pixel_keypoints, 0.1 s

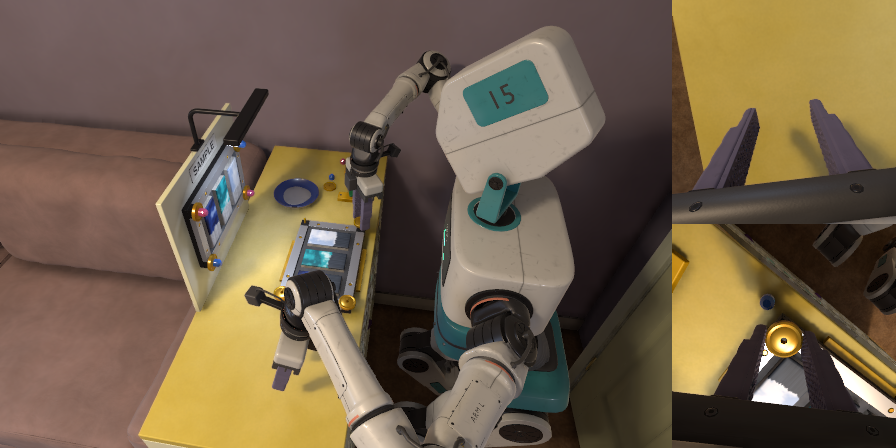R 68 -12 1199, 0 72 69, 34 65 -68, 38. L -101 280 865, -23 67 70, 17 -68 71, 56. Base. Camera 884, 0 -72 -69

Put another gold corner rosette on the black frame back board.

R526442504523491493525498515 L458668500 B500500500
